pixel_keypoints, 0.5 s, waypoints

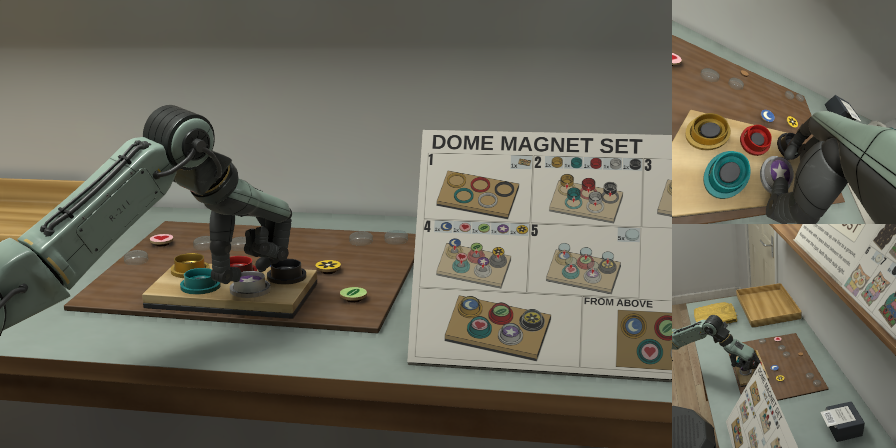R -119 74 1564, 3 95 32, 68 -26 68, 20, tips 22 29 129, 23 81 131, 8 54 76, -14 52 68. Base. Camera 622, -3 -95 -32

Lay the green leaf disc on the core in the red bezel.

R417447499409577497433563500t500496499i500506499m500498512r501497511
